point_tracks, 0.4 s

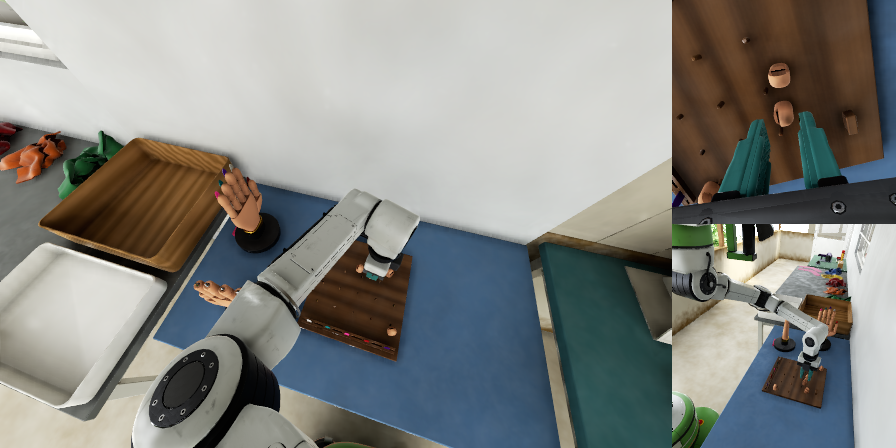R 102 120 592, 0 52 86, 42 -78 47, 28. Base. Head 10 59. Camera 1440, 0 -52 -86
0: (381.8, 249.4, 0.490)
1: (370.6, 276.4, 0.581)
2: (376.7, 260.6, 0.603)
base: (0.000, 0.000, 0.000)
head: (0.173, 1.029)

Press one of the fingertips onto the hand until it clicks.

0: (379.0, 256.5, 0.520)
1: (368.7, 280.6, 0.612)
2: (374.8, 265.5, 0.634)
head: (0.171, 1.028)
